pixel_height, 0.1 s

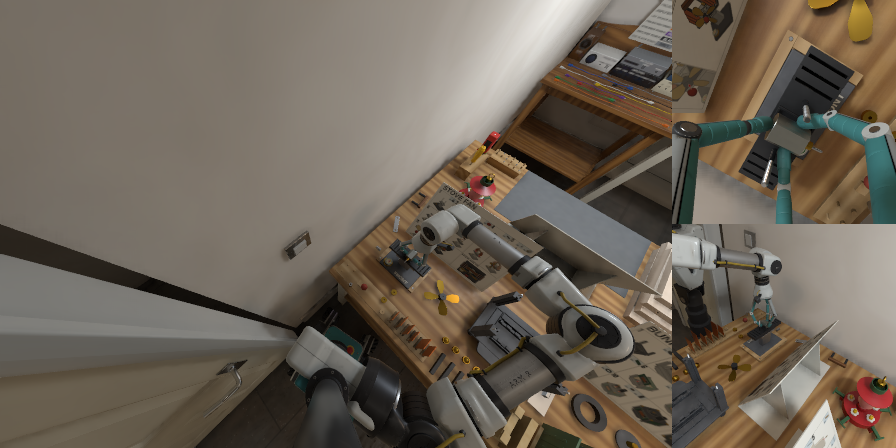R 313 880 323, 5 100 8, -74 9 -67, 31, tips 0 -20 198, 19 12 199, -20 12 199. Base. Camera 1024, 0 88 47, 100 0 0

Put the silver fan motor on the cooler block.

R411254141500500500485t500507498i479493493m520493493 B500500500
